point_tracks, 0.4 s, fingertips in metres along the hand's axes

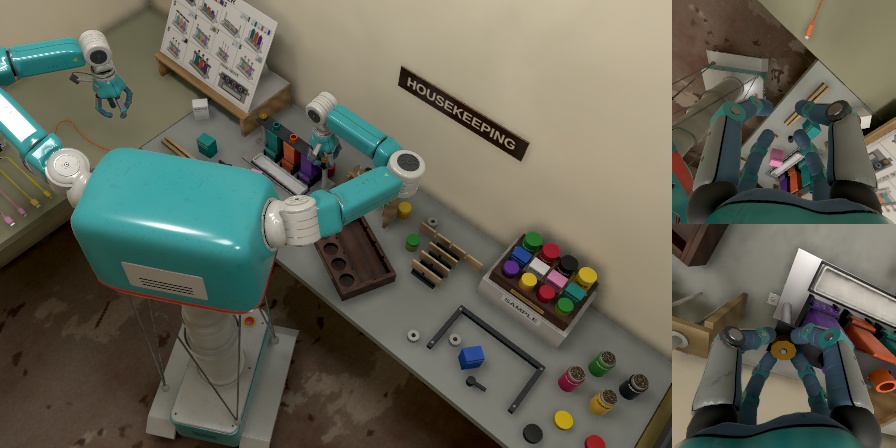R -32 -189 1823, 2 55 83, -42 -75 51, 26, tips 0 -20 122, 19 0 122, 0 19 122, -20 0 122. L -611 -320 1725, -3 57 82, -67 -63 41, 35, tips 0 24 123, 24 0 123, 0 -24 123, -24 0 123. Base. Camera 1545, 4 -56 -83
0: (322.6, 131.5, 1.723)
1: (327.3, 164.5, 1.811)
2: (320.8, 153.6, 1.834)
3 thumb: (0.000, -0.020, 0.122)
4 index: (0.019, 0.000, 0.122)
5 middle: (0.000, 0.019, 0.122)
6 ring: (-0.020, 0.000, 0.122)
10: (104.6, 75.9, 1.626)
11: (111.4, 103.2, 1.736)
12: (121.7, 114.1, 1.714)
13 thumb: (0.000, 0.024, 0.123)
14 index: (0.024, 0.000, 0.123)
15 middle: (0.000, -0.024, 0.123)
16 ring: (-0.024, 0.000, 0.123)
base: (0.000, 0.000, 0.000)

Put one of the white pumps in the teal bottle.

0: (322.4, 131.4, 1.722)
1: (327.7, 165.5, 1.808)
2: (320.0, 152.4, 1.836)
3 thumb: (0.000, -0.024, 0.122)
4 index: (0.024, 0.000, 0.123)
5 middle: (0.000, 0.024, 0.122)
6 ring: (-0.025, 0.000, 0.123)
10: (104.7, 75.8, 1.626)
11: (111.5, 103.2, 1.736)
12: (121.7, 114.0, 1.714)
